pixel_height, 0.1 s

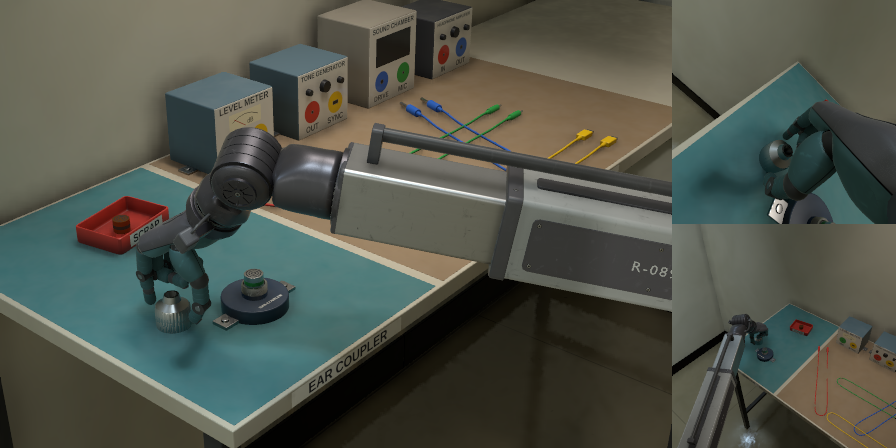R -197 666 1063, 0 100 0, -83 -1 56, 32, tips 15 13 122, 15 83 123, 6 36 87, -9 31 78, -18 32 70. Base. Camera 695, 0 47 88, 100 0 0

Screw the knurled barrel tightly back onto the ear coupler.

R171306024500500500501t500499500i500500500m500500500r500500499l500500501 B500500500
